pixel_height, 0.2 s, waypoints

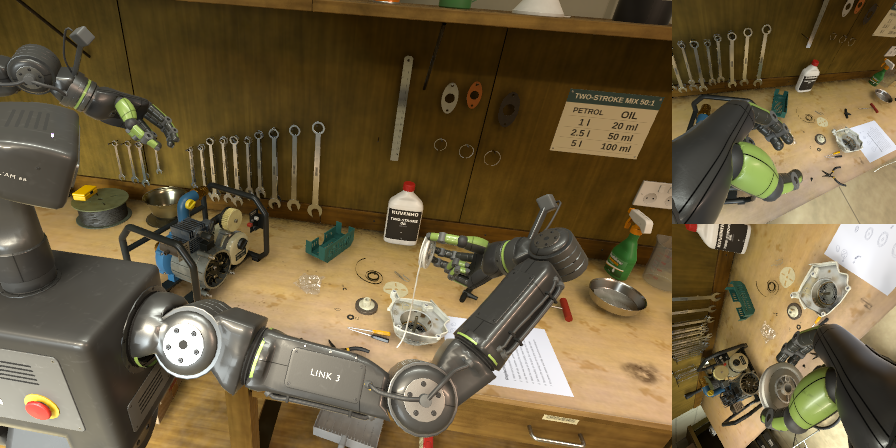R 218 417 652, -89 8 45, 31 83 47, 58, tips 15 8 124, 24 78 125, 6 84 126, -10 43 56, -22 41 51. L -317 278 761, 71 65 -28, -27 -11 -96, 32, tips 15 -24 125, 23 -70 126, 6 -70 125, -10 -40 66, -21 -39 60. Camera 770, 3 50 86, 100 -7 0

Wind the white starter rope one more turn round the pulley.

R455262334500501500485t500510500i500498500m500492499r500499500l500500500 L162140491500499499501t500500500i500500500m500500500r500500499l500500500
